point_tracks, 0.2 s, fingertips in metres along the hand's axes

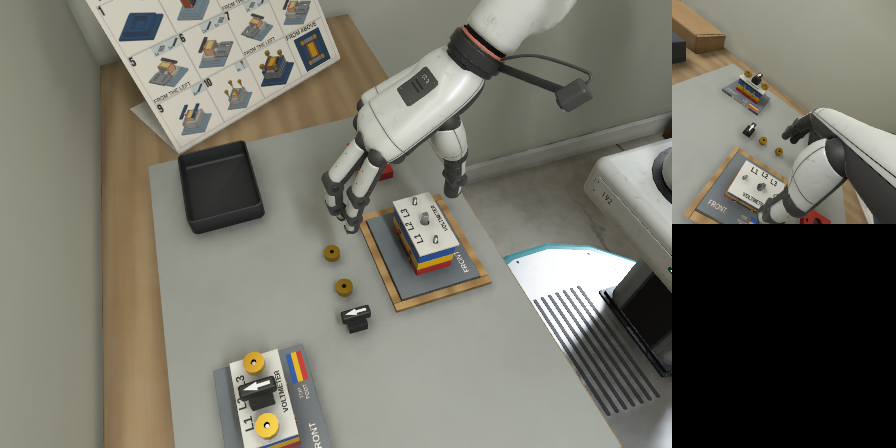R 87 -31 637, 5 61 79, -95 26 -15, 127, tips 21 -6 177, 33 141 178, 9 144 178, -14 57 94, -31 55 84. Camera 1426, -5 -61 -79
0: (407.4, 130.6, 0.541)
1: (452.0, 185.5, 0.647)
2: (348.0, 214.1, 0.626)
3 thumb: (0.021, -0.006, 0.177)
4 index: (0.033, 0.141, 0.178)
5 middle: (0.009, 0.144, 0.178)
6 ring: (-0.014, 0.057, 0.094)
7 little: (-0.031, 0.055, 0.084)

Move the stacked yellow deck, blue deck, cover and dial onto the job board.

0: (422.5, 131.8, 0.546)
1: (457.1, 188.1, 0.650)
2: (369.5, 212.4, 0.632)
3 thumb: (0.021, 0.006, 0.177)
4 index: (0.033, 0.130, 0.178)
5 middle: (0.009, 0.131, 0.178)
6 ring: (-0.014, 0.057, 0.093)
7 little: (-0.030, 0.055, 0.084)
